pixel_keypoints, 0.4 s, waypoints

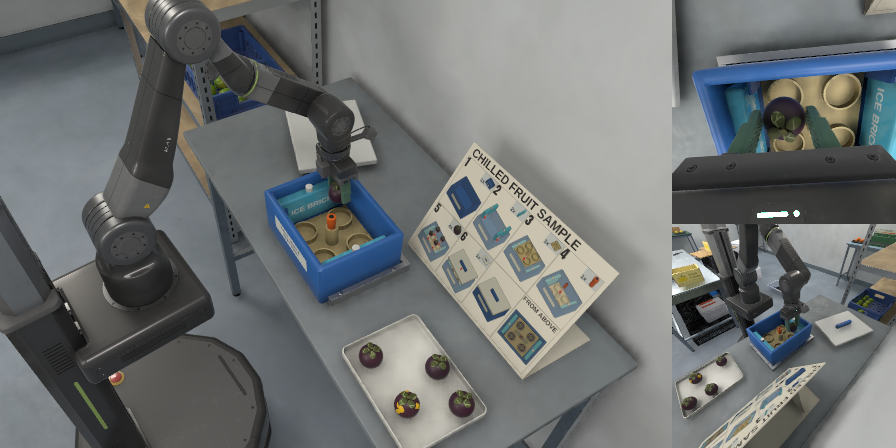R 8 -80 1426, 7 64 77, 49 65 -58, 52. Base. Camera 1130, 0 -67 -74

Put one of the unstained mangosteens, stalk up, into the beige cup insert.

R500418526496457523510482526 B500500500
